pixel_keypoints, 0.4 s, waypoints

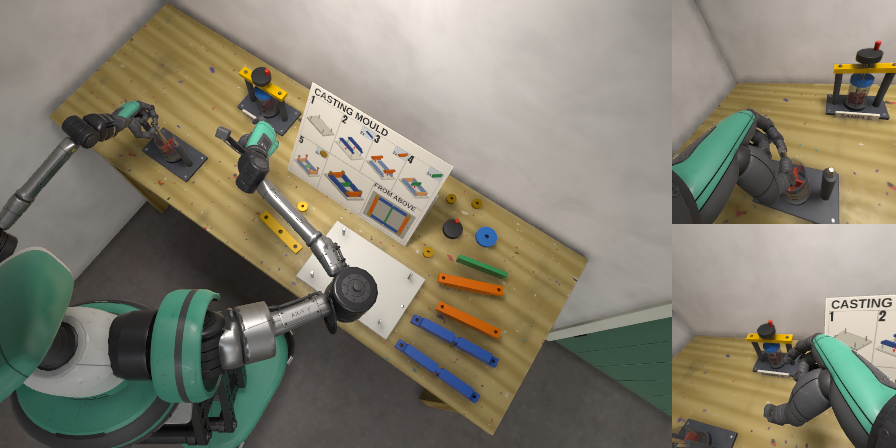R -229 -231 1174, -55 -21 81, 63 -73 25, 42, tips 15 7 124, 15 86 126, 6 43 74, -10 41 66, -22 39 60. L -491 -265 1275, 45 26 86, -4 96 -28, 0, tips 18 -35 107, 19 -55 108, 6 -45 63, -10 -43 56, -22 -42 51. Base. Camera 1282, 0 -33 -95

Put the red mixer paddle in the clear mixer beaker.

R429366500400377499418349501t500500500i500501500m500500499r500500500l500500500 L288328511323362511324356509t501495498i501505497m500500500r500500500l501500500 B500500500
